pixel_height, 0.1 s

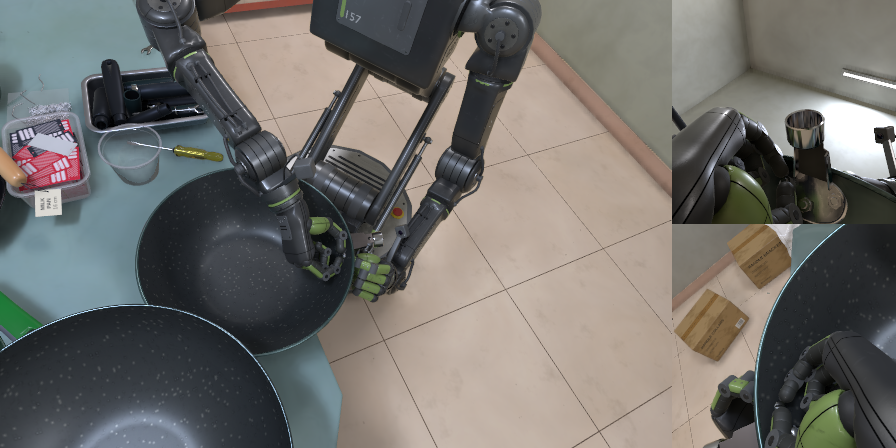R 120 668 361, 86 51 2, -21 38 -90, 0, tips 18 35 106, 19 56 108, 7 44 68, -10 41 61, -21 40 55. L 121 666 360, -87 -49 -1, -38 67 64, 0, tips 18 -36 107, 19 -57 109, 6 -43 74, -10 -40 66, -21 -39 59. Camera 750, 13 83 54, 99 -16 0

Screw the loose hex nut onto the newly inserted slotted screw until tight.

R343257081t500503499i500497499m500500500r500500500l500500501 L343256084t500500498i500502498m500500497r500499498l500499498
